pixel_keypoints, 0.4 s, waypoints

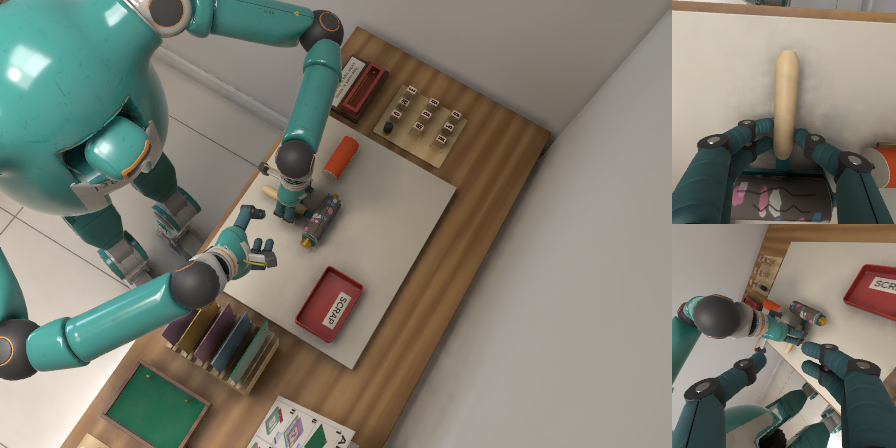R -137 11 1211, 32 -34 88, 6 94 34, 38, tips 0 -28 145, 12 27 147, -12 27 147. L -90 -42 1461, -6 33 94, 51 -80 32, 21, tips 0 19 146, 12 -19 147, -12 -19 147. Base. Camera 1412, 7 -32 -94

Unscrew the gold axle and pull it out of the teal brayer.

R395546500423484499426532501t500500501i500500500m500500500 L458438500461464498455476502t500470484i500523491m500523491
